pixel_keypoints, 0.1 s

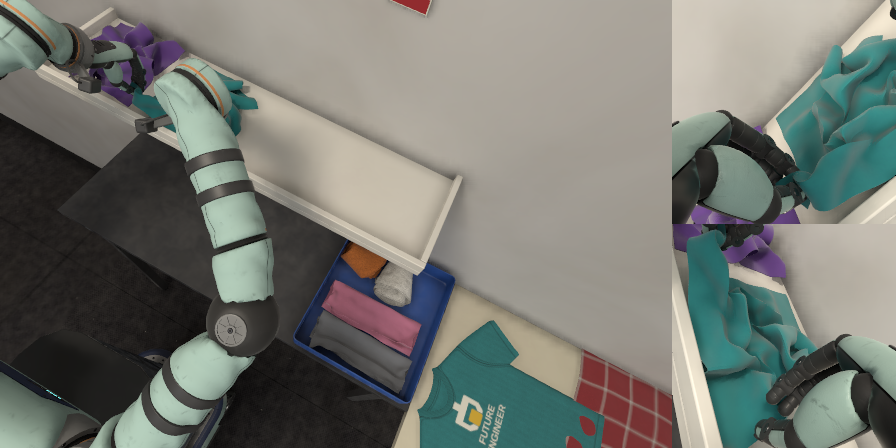R -220 -172 650, -10 42 90, -11 -91 41, 13, tips 13 27 104, 18 52 105, 4 52 105. L -365 -245 651, -10 41 91, -43 81 -41, 0, tips 13 -36 103, 18 -48 105, 4 -46 104. Base. Camera 1776, 12 -45 -89

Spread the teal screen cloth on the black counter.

R363277510377370503381344510t500494500i500506500m500505500 Lt501489496i499510496m500503499 B500500500
